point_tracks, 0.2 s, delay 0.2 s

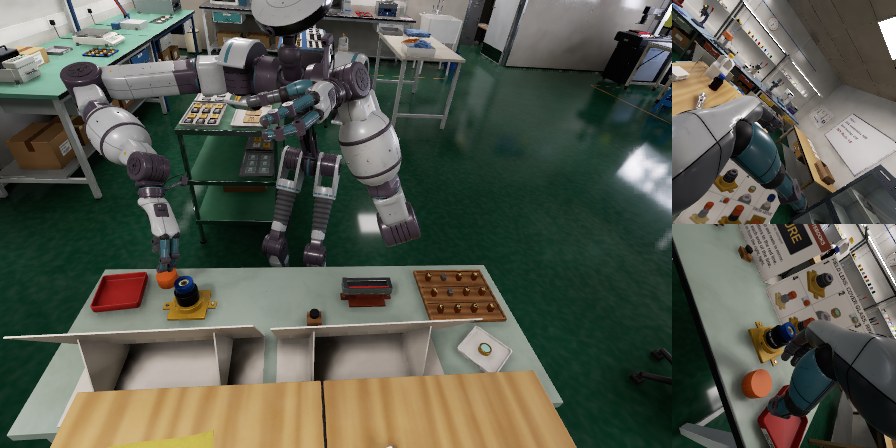R -498 93 989, -31 86 41, 61 51 -60, 72, tips 22 12 153, 30 104 155, 5 104 155. L -138 -210 649, -92 30 -23, -37 -55 75, 119, tips 21 13 152, 30 -130 154, 6 -130 154. Camera 826, 7 -78 -62
0: (165.5, 219.4, 0.940)
1: (155.9, 246.7, 1.017)
2: (165.9, 265.0, 0.962)
3: (0.022, 0.012, 0.153)
4: (0.030, 0.104, 0.155)
5: (0.005, 0.104, 0.155)
10: (320.9, 96.8, 0.677)
11: (253.9, 100.3, 0.701)
12: (269.6, 123.3, 0.597)
13: (0.021, 0.013, 0.152)
14: (0.030, -0.130, 0.154)
15: (0.006, -0.130, 0.154)

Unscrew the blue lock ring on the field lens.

0: (163.7, 217.5, 0.888)
1: (163.2, 244.4, 0.978)
2: (164.0, 262.8, 0.923)
3: (0.022, 0.019, 0.153)
4: (0.030, 0.096, 0.155)
5: (0.005, 0.095, 0.155)
10: (321.1, 96.8, 0.677)
11: (254.0, 100.3, 0.701)
12: (269.7, 123.4, 0.597)
